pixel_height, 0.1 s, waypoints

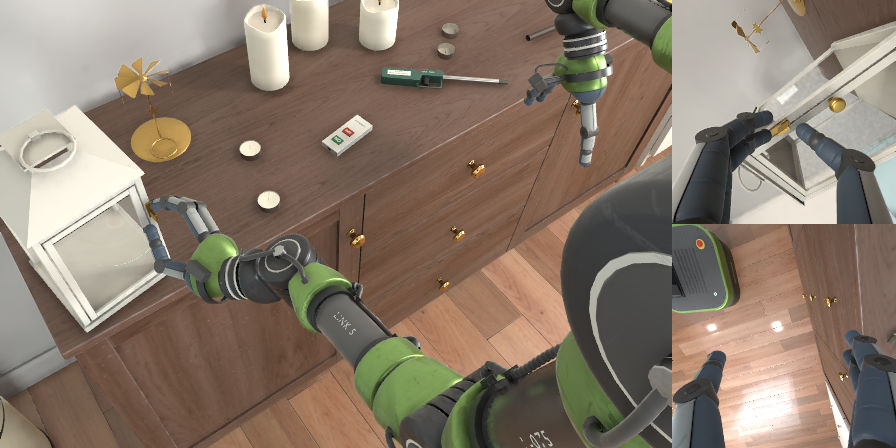R 375 801 752, 0 100 0, -37 0 93, 126, tips 0 -75 146, 12 74 147, -12 74 147. L -240 766 535, -74 0 67, -47 71 -52, 25, tips 0 22 145, 12 -20 147, -12 -21 147. Camera 925, 1 82 57, 100 -1 0

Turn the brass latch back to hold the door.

R559125125500500500500 L154221162506500494495t500497500i500502499m500503499
